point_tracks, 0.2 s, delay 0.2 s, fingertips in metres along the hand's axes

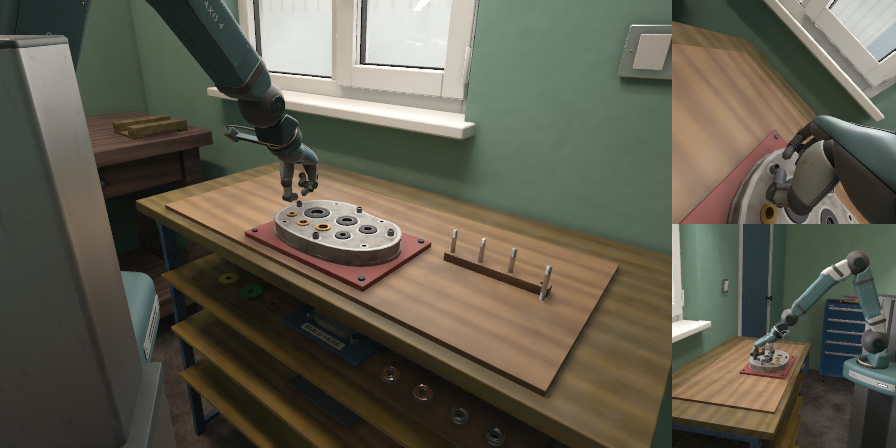R -72 -49 885, -1 91 41, 56 -33 76, 9, tips 18 30 106, 18 63 107, 7 45 65. Base. Camera 385, 1 -91 -41
0: (298.2, 141.0, 0.835)
1: (295.3, 201.0, 0.874)
2: (304.1, 196.9, 0.895)
3 thumb: (0.018, 0.030, 0.106)
4 index: (0.018, 0.063, 0.107)
5 middle: (0.007, 0.045, 0.065)
base: (0.000, 0.000, 0.000)

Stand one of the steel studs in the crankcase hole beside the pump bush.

0: (314.3, 129.8, 0.803)
1: (310.1, 192.5, 0.842)
2: (319.7, 188.7, 0.863)
3 thumb: (0.018, 0.030, 0.107)
5 middle: (0.007, 0.044, 0.073)
base: (0.000, 0.000, -0.001)
